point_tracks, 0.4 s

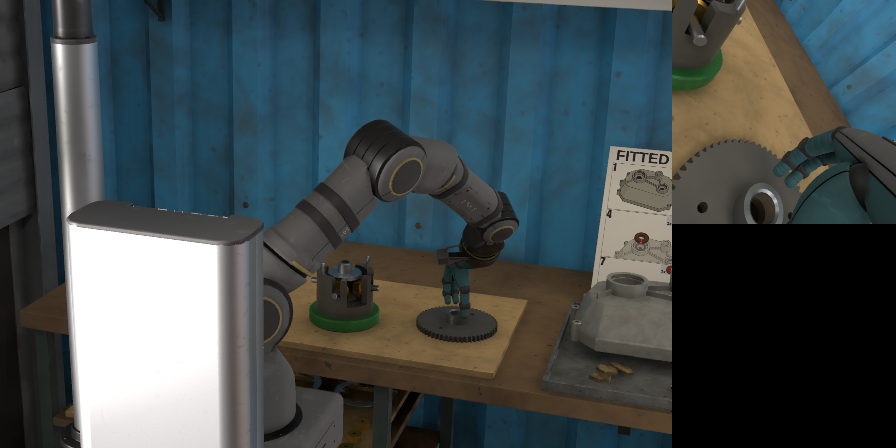R 203 135 1873, -2 95 31, -21 -31 93, 49, tips 13 8 105, 20 70 105, 5 70 105. Base. Camera 760, 2 -95 -31
0: (460.5, 235.7, 1.835)
1: (463.2, 311.5, 1.841)
2: (450.2, 295.9, 1.905)
3: (0.013, 0.008, 0.105)
4: (0.020, 0.070, 0.105)
5: (0.005, 0.070, 0.105)
base: (0.000, 0.000, 0.000)

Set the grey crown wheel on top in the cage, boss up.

0: (459.9, 246.0, 1.841)
1: (462.6, 321.6, 1.847)
2: (449.7, 305.6, 1.911)
4: (0.020, 0.069, 0.105)
5: (0.005, 0.071, 0.105)
